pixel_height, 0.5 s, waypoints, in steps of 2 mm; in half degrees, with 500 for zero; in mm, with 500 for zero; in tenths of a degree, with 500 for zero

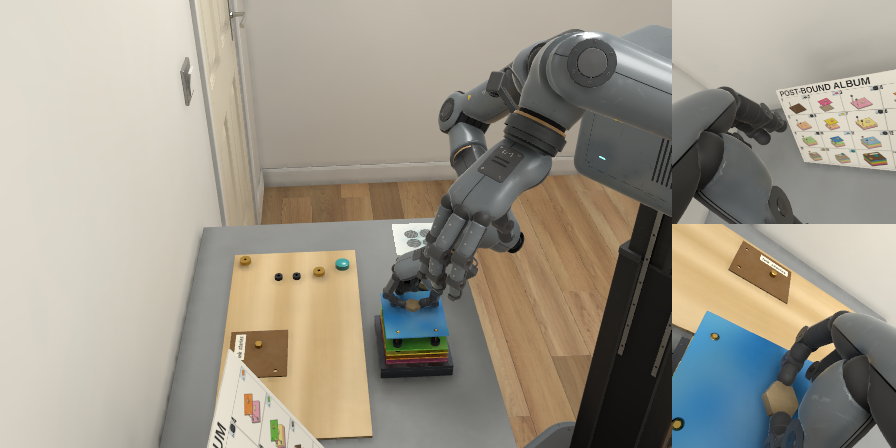R 120 912 1020, -1 100 -1, -98 -1 21, 13, tips 17 25 108, 25 63 110, 6 45 63, -14 43 57. L 139 491 635, 0 100 0, 79 0 61, 96, tips 17 13 122, 29 -106 123, 6 -107 125, -18 -107 121. Base. Camera 1858, -2 58 82, 100 3 0

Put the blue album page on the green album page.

R411307470500500500487t500503498i499490495m500500500r500500500 L470252683
